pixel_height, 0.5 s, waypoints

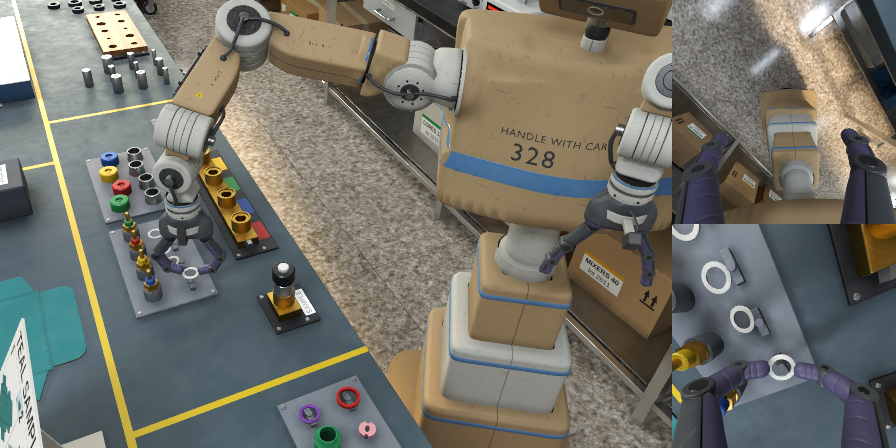R -237 807 846, -1 100 0, 100 1 1, 24, tips 0 -23 130, 0 18 131. L 420 635 693, 0 100 0, -99 0 15, 126, tips 0 75 146, 0 -74 147. Base. Camera 828, 2 63 78, 100 -4 0

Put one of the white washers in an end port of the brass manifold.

R225221067500500500485t500503499i500494498 L596271192500500500500
